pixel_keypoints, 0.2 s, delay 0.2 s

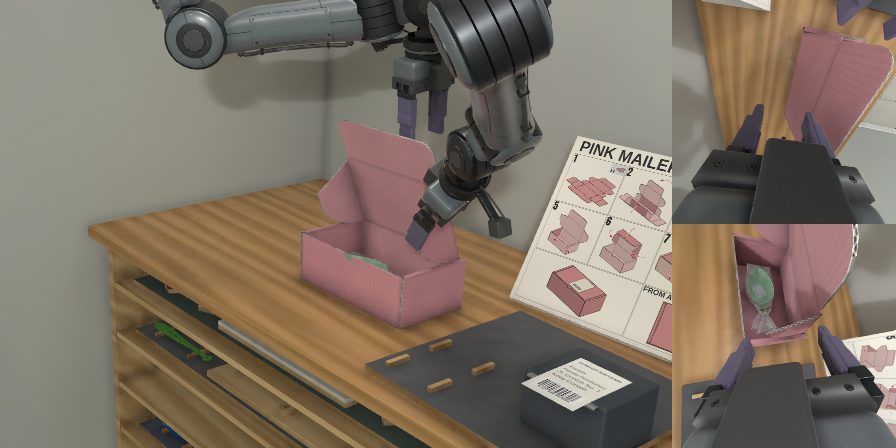R 153 -6 1335, -16 43 89, 71 -58 41, 92. L 141 -155 1455, 1 90 43, -77 28 -58, 56. Base. Camera 603, 4 -94 -33

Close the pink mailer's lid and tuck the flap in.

R622436506575525505624463506 L584250497566365498598350498 B500500500
